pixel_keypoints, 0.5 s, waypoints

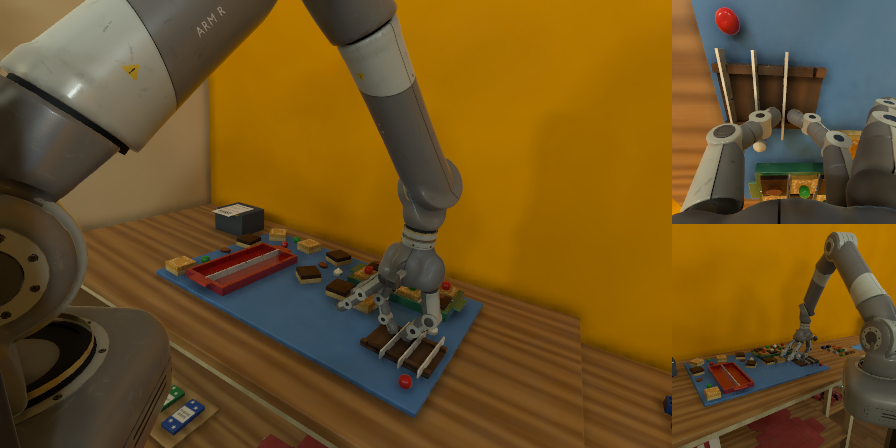R 124 197 693, -11 94 33, -81 -28 52, 8, tips 0 -16 176, 30 119 162, 0 15 178, -30 125 157. Base. Camera 437, 9 -94 -32

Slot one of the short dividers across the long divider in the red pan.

R575570501568657504559650498t500506499i500503496m500491497r500497503 B500500500
